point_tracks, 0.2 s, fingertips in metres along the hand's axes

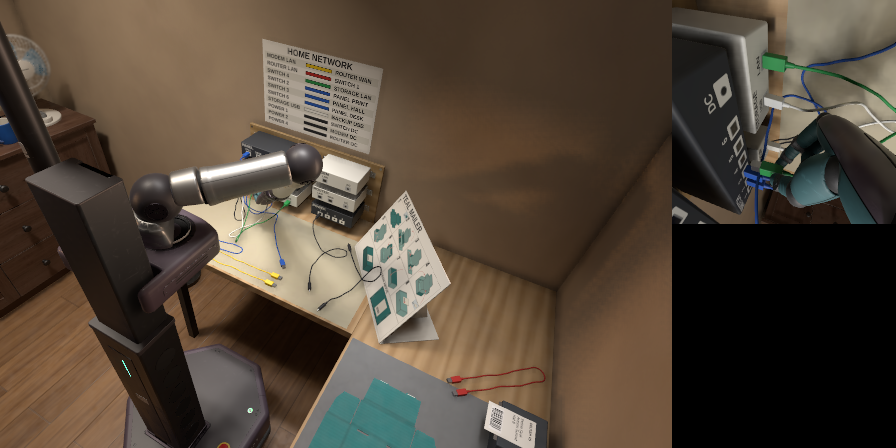R -291 -155 1483, -52 -59 62, -9 76 64, 0, tips 15 36 124, 16 56 126, 7 45 63, -10 42 56, -22 42 51. Base. Camera 997, 9 -76 -64
0: (273.3, 200.1, 1.408)
1: (260.4, 181.2, 1.477)
2: (260.6, 185.4, 1.490)
3 thumb: (0.015, 0.036, 0.124)
4 index: (0.016, 0.056, 0.126)
5 middle: (0.007, 0.045, 0.063)
6 ring: (-0.010, 0.042, 0.056)
7 little: (-0.022, 0.042, 0.051)
base: (0.000, 0.000, 0.000)

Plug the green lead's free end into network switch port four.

0: (274.0, 199.1, 1.409)
1: (261.2, 180.8, 1.480)
2: (261.3, 185.1, 1.492)
3 thumb: (0.018, 0.063, 0.113)
4 index: (0.022, 0.028, 0.112)
5 middle: (0.007, 0.045, 0.064)
6 ring: (-0.011, 0.042, 0.056)
